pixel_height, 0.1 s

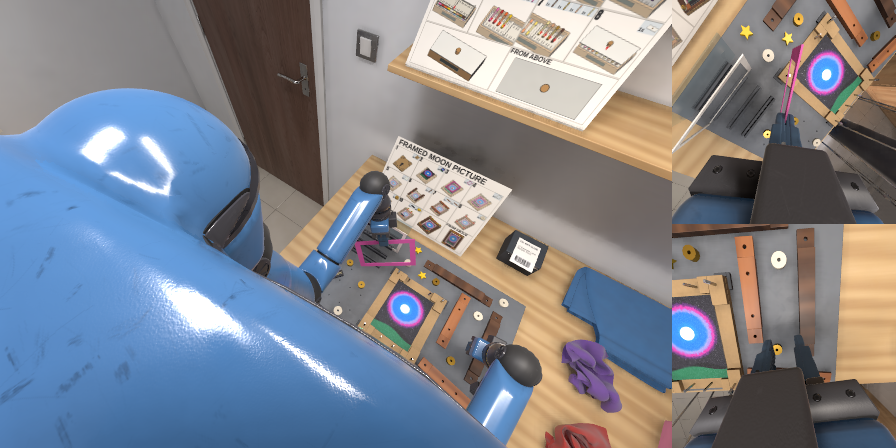R 394 808 68, 14 97 19, 86 -3 -50, 30. L 150 732 372, 23 95 -23, -13 -20 -97, 1. Base. Camera 932, 0 86 51, 100 0 0

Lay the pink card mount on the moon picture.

R476350124 L385248198487481495499 B500500500
